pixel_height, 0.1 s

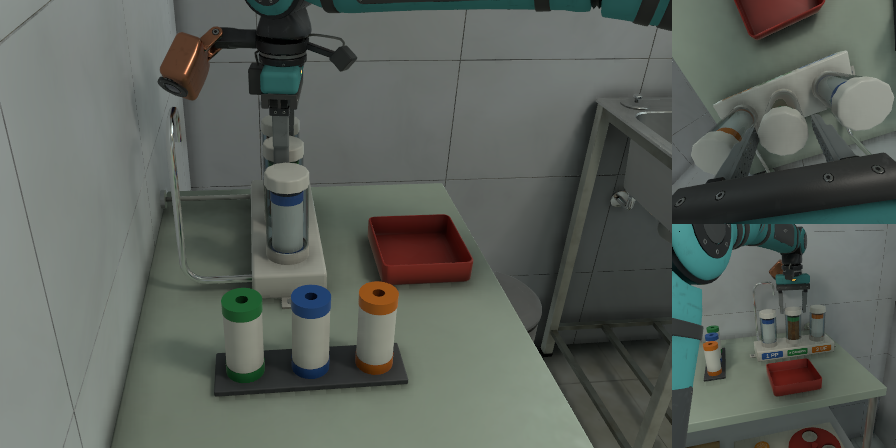R -64 372 864, 0 100 0, -3 0 -100, 68. Camera 536, 1 50 87, 100 -3 0

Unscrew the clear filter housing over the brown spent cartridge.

R283144164500502500500
